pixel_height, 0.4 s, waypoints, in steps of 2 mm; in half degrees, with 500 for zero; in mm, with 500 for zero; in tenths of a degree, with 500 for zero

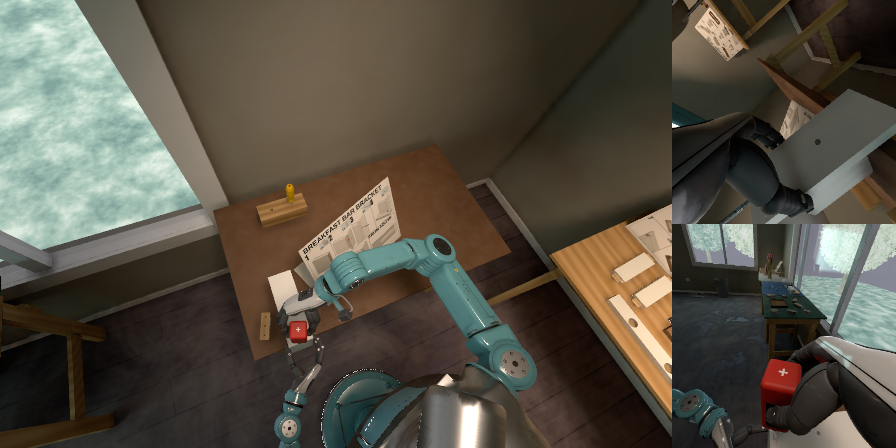R -35 812 107, -3 83 -56, -99 3 11, 35, tips 10 21 123, 22 70 125, 5 73 126. L -33 1054 102, -37 8 93, -93 -1 -37, 69, tips 16 -6 124, 21 -89 125, 5 -90 125. Base. Camera 1910, 7 89 45, 100 -7 0

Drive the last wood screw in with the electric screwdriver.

R297331549500502499485t509543483i498472489m500482494 L300343428500499500485t503452488i499533496m500518497 B500500500
